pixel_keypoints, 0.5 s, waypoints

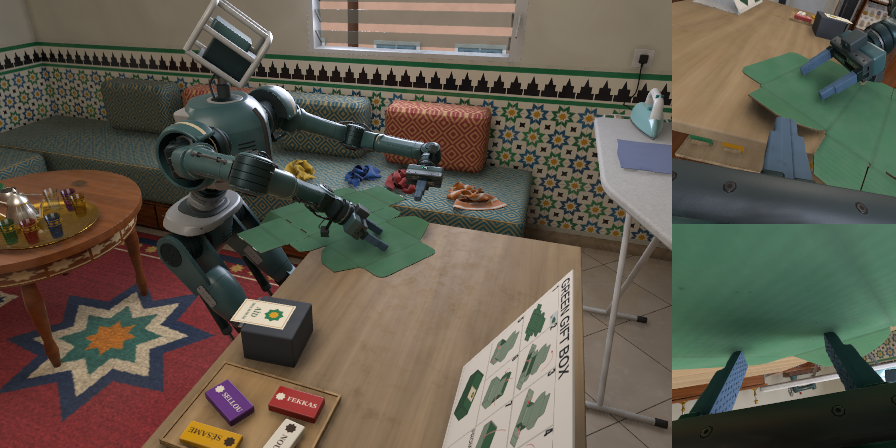R 124 39 1428, 78 51 35, -9 -46 88, 80. L 249 -83 1554, -31 71 -63, -94 -14 30, 0. Base. Camera 725, -2 -88 -47

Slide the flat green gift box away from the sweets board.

R517492490554537495545511495 L588420500576457501586459499 B500500500
